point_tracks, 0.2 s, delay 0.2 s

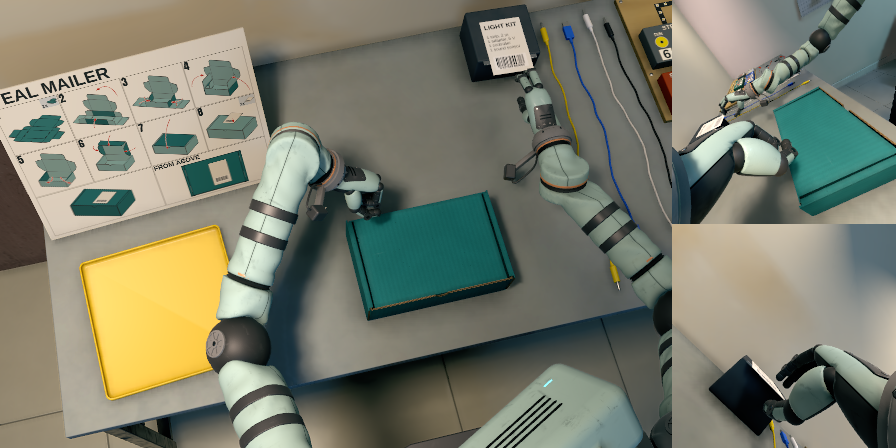R 333 -240 1437, -13 -47 87, -11 -87 -49, 28, tips 13 20 104, 18 60 105, 3 60 105. L 46 -17 1297, 7 61 79, -92 34 -18, 0, tips 29 -55 86, 17 -35 54, 5 -34 54. Base. Camera 2143, 0 -35 -94
0: (544.3, 113.1, 1.332)
1: (520.4, 101.9, 1.448)
2: (520.5, 76.8, 1.425)
3: (0.013, 0.020, 0.104)
4: (0.018, 0.060, 0.105)
5: (0.003, 0.060, 0.105)
10: (360.1, 162.7, 1.203)
11: (357.9, 214.6, 1.295)
12: (369.2, 210.5, 1.299)
13: (0.029, -0.055, 0.086)
14: (0.017, -0.035, 0.054)
15: (0.005, -0.034, 0.054)
base: (0.000, 0.000, 0.000)

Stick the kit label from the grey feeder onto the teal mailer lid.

0: (539.7, 101.8, 1.347)
1: (516.4, 91.6, 1.463)
2: (516.4, 66.6, 1.440)
3: (0.013, 0.019, 0.104)
10: (360.0, 162.6, 1.203)
11: (357.8, 214.5, 1.296)
12: (369.1, 210.4, 1.300)
13: (0.029, -0.056, 0.086)
14: (0.018, -0.035, 0.054)
15: (0.005, -0.033, 0.054)
